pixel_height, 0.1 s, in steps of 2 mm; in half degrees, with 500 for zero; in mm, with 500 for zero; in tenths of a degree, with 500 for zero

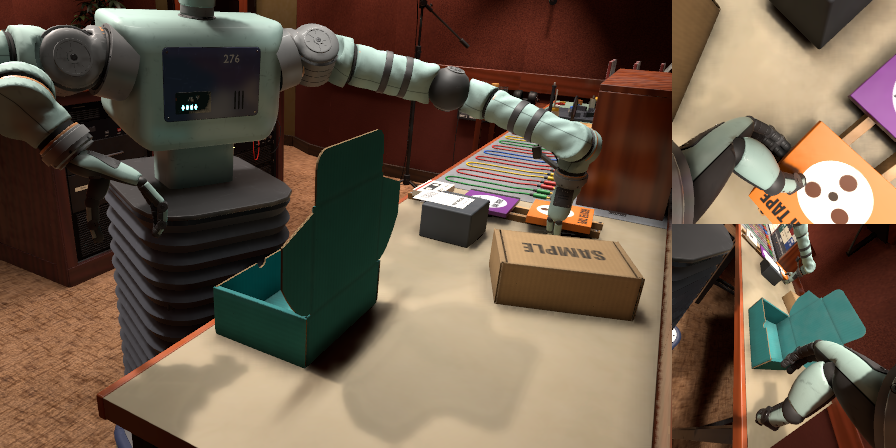R -266 294 697, 10 99 -14, 97 -6 25, 62, tips 12 3 104, 18 77 105, 4 76 105. L 506 429 1165, 33 67 67, 30 -74 60, 35, tips 13 -15 104, 17 -64 105, 4 -62 105. Base. Camera 1278, 2 36 93, 100 -4 0

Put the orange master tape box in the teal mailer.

R126230492500500500501t500500500i500501499m500500500 L556219424500500500501t500499500i500500500m500499500 B500500500
